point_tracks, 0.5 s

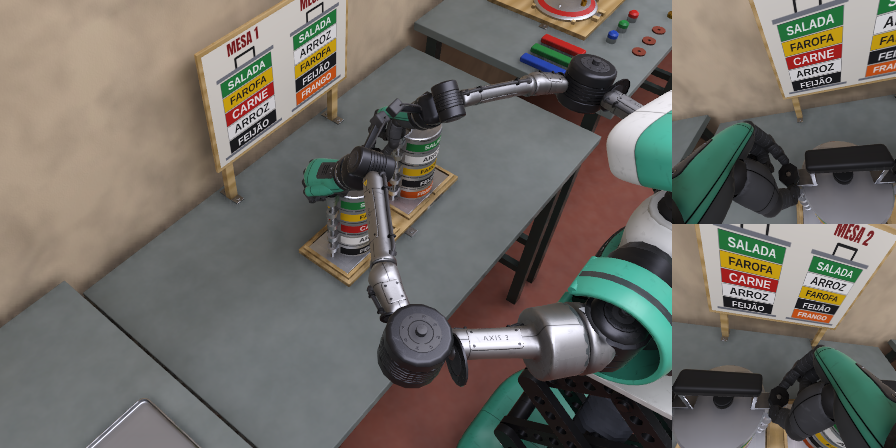R 85 -152 1389, -31 73 61, -46 -68 57, 10, tips 16 29 124, 15 63 125, 7 45 63, -10 43 56, -22 41 51. L -11 -70 1319, 12 36 92, 94 27 -23, 15, tips 15 -25 124, 15 -67 125, 6 -43 74, -10 -40 66, -21 -39 59. Base. Camera 1201, 0 -65 -76
0: (396.8, 102.2, 1.316)
1: (379.3, 154.8, 1.381)
2: (372.2, 146.0, 1.398)
3: (0.016, 0.029, 0.124)
4: (0.015, 0.063, 0.125)
5: (0.007, 0.045, 0.063)
6: (-0.010, 0.043, 0.056)
7: (-0.022, 0.041, 0.051)
10: (321.3, 160.9, 1.208)
11: (338.0, 190.3, 1.315)
12: (321.3, 185.7, 1.323)
13: (0.015, -0.025, 0.124)
14: (0.015, -0.067, 0.125)
15: (0.006, -0.043, 0.074)
16: (-0.010, -0.040, 0.066)
17: (-0.021, -0.039, 0.059)
base: (0.000, 0.000, 0.000)

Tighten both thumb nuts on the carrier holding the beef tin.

0: (396.6, 102.1, 1.316)
1: (377.8, 153.1, 1.383)
2: (373.2, 147.2, 1.395)
3: (0.030, 0.068, 0.104)
4: (0.024, 0.026, 0.106)
6: (-0.011, 0.043, 0.056)
7: (-0.021, 0.041, 0.052)
10: (320.2, 161.0, 1.209)
11: (334.0, 189.7, 1.317)
12: (324.7, 186.8, 1.322)
13: (0.016, -0.039, 0.121)
14: (0.017, -0.049, 0.121)
15: (0.006, -0.043, 0.073)
16: (-0.010, -0.040, 0.064)
17: (-0.021, -0.039, 0.058)
